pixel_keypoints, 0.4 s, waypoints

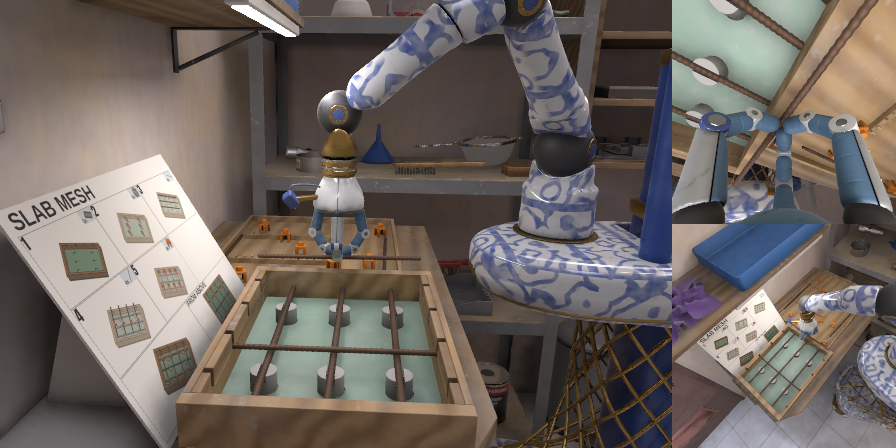R 4 60 934, -1 96 27, 6 -27 96, 4, tips 0 -14 132, 7 4 133, -7 4 133. Base. Camera 390, 1 -96 -26

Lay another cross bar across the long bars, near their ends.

R506475442505583446506577441t500502498i496497496m505497496 B500500500
